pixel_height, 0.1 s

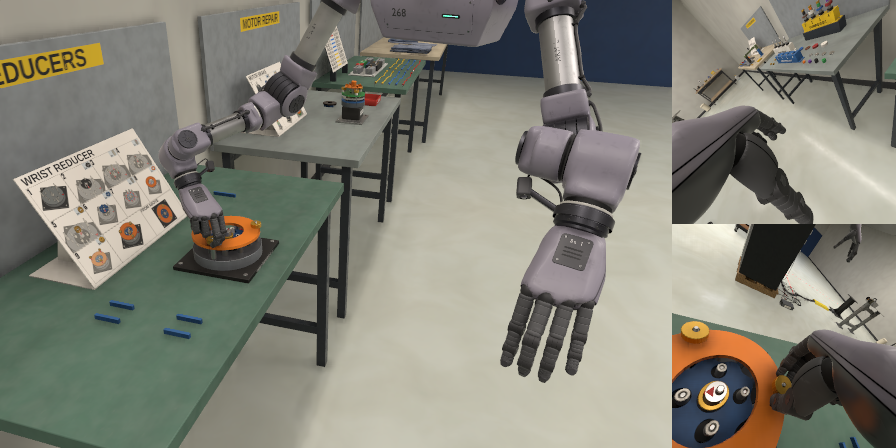R -292 597 1059, 0 100 0, 69 0 -73, 23, tips 15 28 125, 22 66 125, 5 66 125, -11 40 66, -27 37 59. L 251 392 474, 0 100 0, 57 0 82, 96, tips 15 12 123, 26 -105 124, 5 -106 125, -16 -106 122, -40 -102 103. Base. Camera 692, 1 46 89, 100 -3 0

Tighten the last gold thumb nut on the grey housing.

R212237096500518500498t501502499i500498500m500500500r500500500l500500500 L530333300 B500500500
